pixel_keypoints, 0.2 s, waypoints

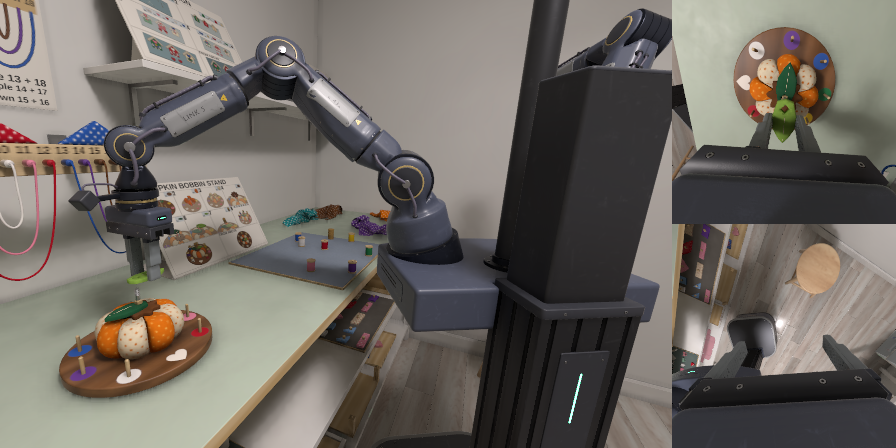R 672 -221 1040, -3 97 23, 99 0 12, 110. L -353 88 565, -3 97 23, -93 -11 35, 32. Base. Camera 378, 3 -97 -23

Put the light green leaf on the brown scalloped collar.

R701347500678401500712403500 L302475498305570488313571508 B500500500
